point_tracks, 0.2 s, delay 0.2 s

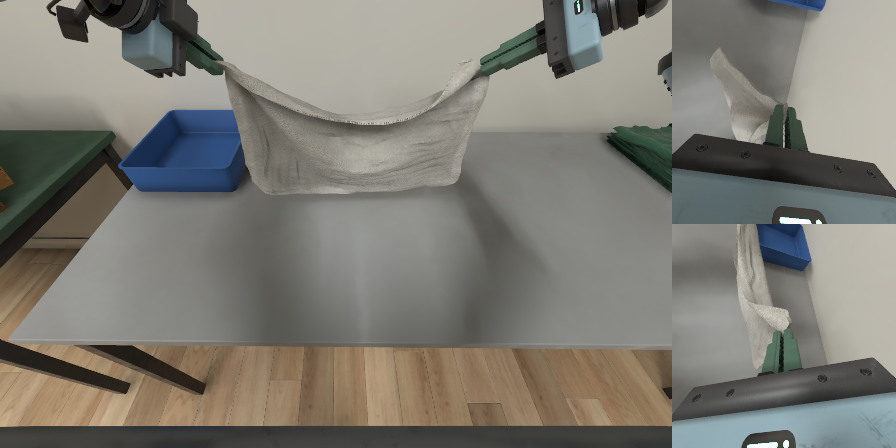R 246 -255 412, -64 8 77, 0 -99 10, 3. L -193 -252 407, 27 -6 96, 7 -99 -8, 5. Base. Head 0 49. Camera 516, 0 -66 -75
0: (595.8, 9.7, 0.321)
1: (490.0, 69.7, 0.411)
2: (489.1, 56.4, 0.414)
10: (135.2, 5.0, 0.291)
11: (212.5, 54.1, 0.406)
12: (212.1, 70.5, 0.408)
base: (0.000, 0.000, 0.000)
head: (-0.001, 0.848)

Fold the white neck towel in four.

0: (606.8, 15.7, 0.310)
1: (496.4, 78.6, 0.400)
2: (495.1, 66.6, 0.404)
10: (125.5, 9.1, 0.280)
11: (207.6, 64.8, 0.396)
12: (206.9, 78.1, 0.396)
head: (-0.001, 0.845)
